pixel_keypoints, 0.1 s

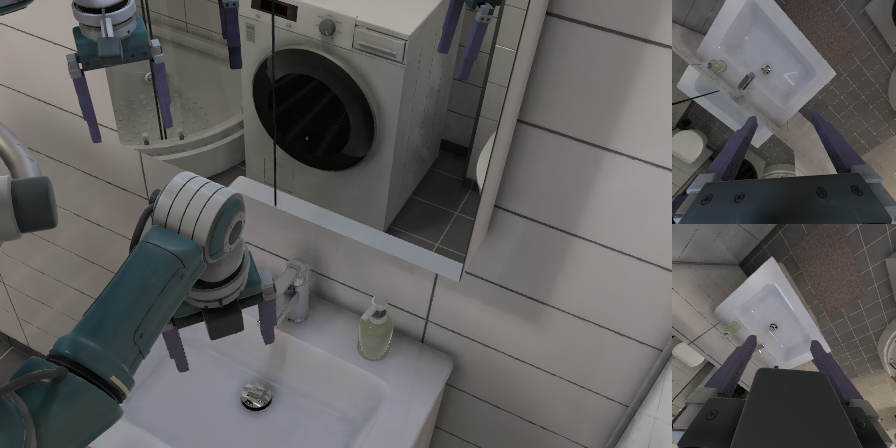R -115 126 759, -4 57 82, -93 27 -24, 80. L -265 -128 954, 0 73 68, -93 24 -26, 80. Camera 1957, 5 -71 -70

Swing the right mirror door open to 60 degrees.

R379622529 L281257522
